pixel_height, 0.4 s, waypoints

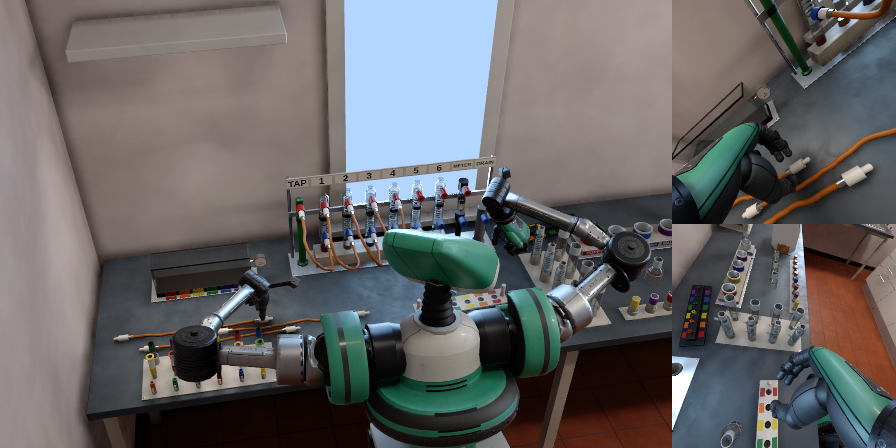R 426 1284 1536, -25 92 32, 93 32 -19, 29, tips 15 25 124, 24 69 125, 6 69 125, -10 40 66, -21 40 60. L -231 1472 1485, -1 100 -1, 18 -1 -98, 26, tips 15 -26 124, 24 -67 125, 6 -68 125, -10 -40 66, -21 -39 59. Base. Camera 1520, -1 62 79, 100 2 0

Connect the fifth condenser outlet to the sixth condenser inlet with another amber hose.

R503243236500500500501t500499501i500500500m500500501r500500500l500500500 L261312042500500500501t499500500i500499500m500500500r500500499l500500500 B500500500
